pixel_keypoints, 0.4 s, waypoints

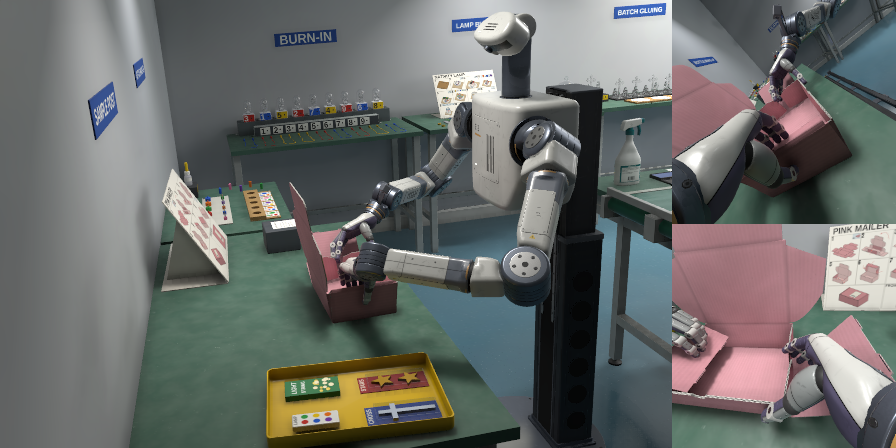R 55 91 1869, 4 91 -41, -100 2 -5, 94, tips 15 -8 124, 23 100 126, 3 102 125, -12 96 122, -28 96 106. L 66 169 1653, -3 78 62, 24 61 -75, 45, tips 15 -19 125, 21 -78 125, 4 -80 126, -12 -75 122, -28 -77 109. Base. Camera 1544, -7 -95 -31

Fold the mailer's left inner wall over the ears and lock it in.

R515490500537547500499549500t500502500i498501500m501498500r500500500l500500500 L528554503529620502523599498t500493499i500506500m500505499r500502500l500504500
